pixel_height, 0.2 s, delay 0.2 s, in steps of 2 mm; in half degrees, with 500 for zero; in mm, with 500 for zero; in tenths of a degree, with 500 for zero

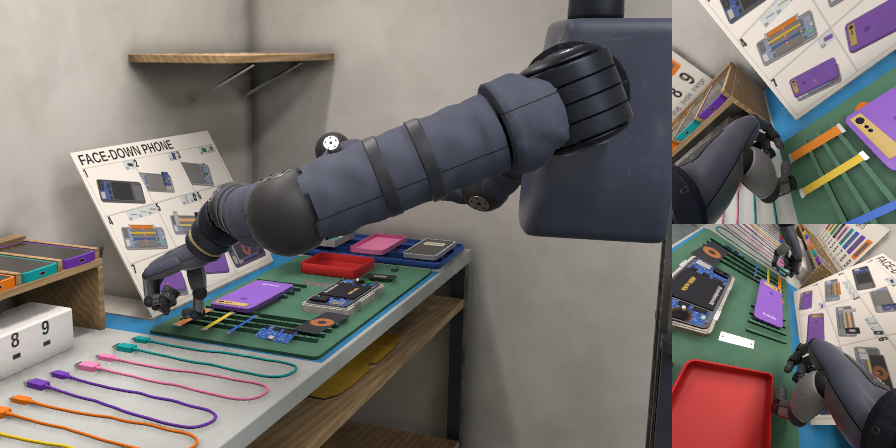R -72 400 1649, -2 100 -2, -72 -2 -70, 10, tips 17 29 107, 17 65 108, 6 43 74, -10 40 66, -22 39 59. L -247 417 1292, -6 100 3, 91 7 -40, 11, tips 17 -28 106, 17 -65 108, 6 -44 74, -10 -40 66, -21 -39 59. Base. Camera 1291, 0 20 98, 100 0 0

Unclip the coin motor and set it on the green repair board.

R302252445500535501499t500500499i500499500m500500500r500500500l501500501 L174318437500500500499t500500501i500500500m500500500r500500499l501500499 B500500500
